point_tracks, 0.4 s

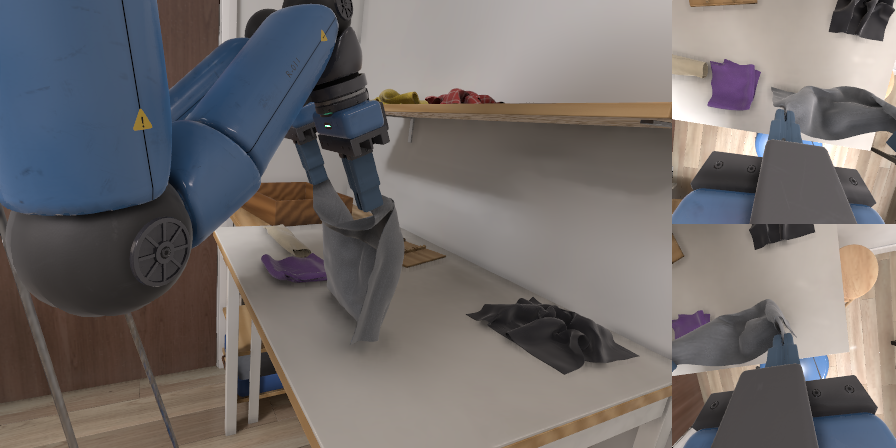R 43 -33 512, 28 87 40, 42 26 -87, 3. L -33 -84 671, 29 87 40, 42 26 -87, 2. Base. Camera 336, 8 -96 -25
0: (342.3, 107.5, 0.464)
1: (363.5, 196.1, 0.522)
2: (372.0, 199.7, 0.503)
10: (292.6, 105.1, 0.622)
11: (318.4, 175.2, 0.661)
12: (313.5, 173.2, 0.680)
base: (0.000, 0.000, 0.000)

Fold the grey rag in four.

0: (340.8, 114.9, 0.457)
1: (363.3, 203.8, 0.514)
2: (371.6, 207.5, 0.496)
10: (288.1, 104.4, 0.629)
11: (313.9, 173.8, 0.668)
12: (309.2, 171.9, 0.687)
